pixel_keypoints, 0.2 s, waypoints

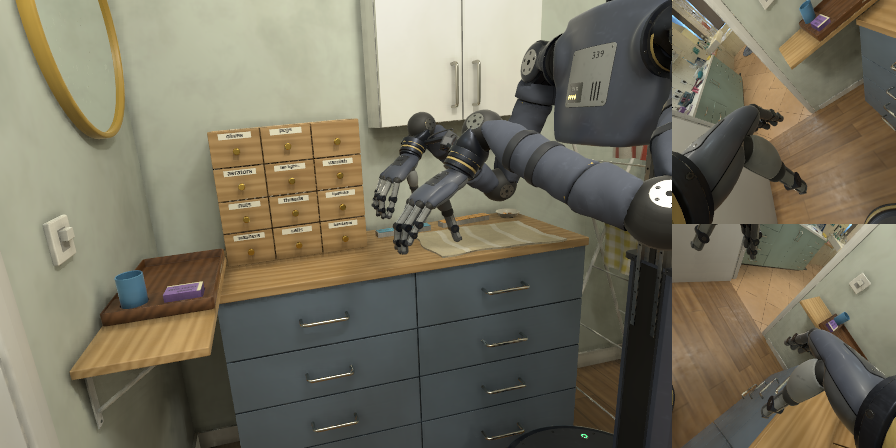R 169 -38 1053, 9 96 26, -76 23 -61, 96, tips 15 -12 123, 21 106 124, 4 106 125, -13 107 122, -28 104 102. L 176 31 792, 9 96 25, 97 -14 20, 96, tips 15 12 123, 21 -106 124, 4 -106 125, -13 -107 122, -28 -104 102. Base. Camera 419, -9 -96 -25

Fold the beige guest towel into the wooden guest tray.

R563405500t500500500m500500500r500500500l500500500 L589430500t500500500i501500500m500500500r500499500l500500500 B500500448
